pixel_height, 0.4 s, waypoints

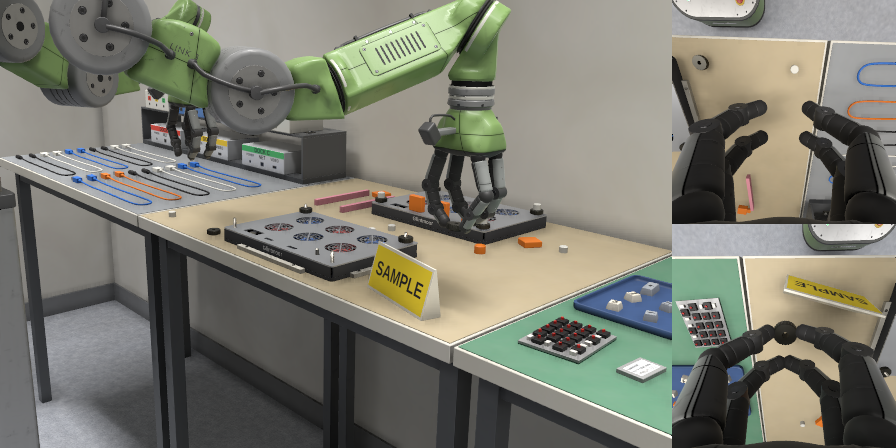R 177 250 964, 0 100 0, -67 0 74, 19, tips 19 -16 146, 18 20 146, -18 6 145, -18 -5 145. L -290 246 1481, 0 100 0, -66 0 75, 35, tips 19 25 147, 18 -25 146, -18 -25 147, -18 25 147. Base. Camera 382, 0 26 97, 100 -1 0

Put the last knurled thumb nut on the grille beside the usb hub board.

R464217132500500500485t500510496i500486496m500488495r500512495 L192149136500500500501t500501500i500500500m500500500r500500500 B444500500
